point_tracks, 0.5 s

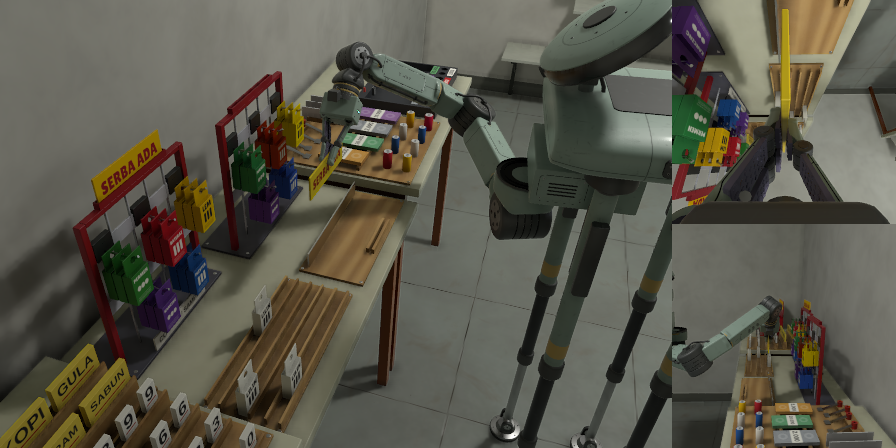R -18 -153 1414, -25 96 -11, 93 21 -29, 3. Base. Camera 1729, 0 -81 -59
0: (340.2, 108.0, 1.427)
1: (322.8, 155.9, 1.418)
2: (331.9, 157.6, 1.411)
base: (0.000, 0.000, 0.000)

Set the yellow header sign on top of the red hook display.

0: (306.9, 77.5, 1.350)
1: (288.7, 127.9, 1.339)
2: (297.2, 129.4, 1.333)
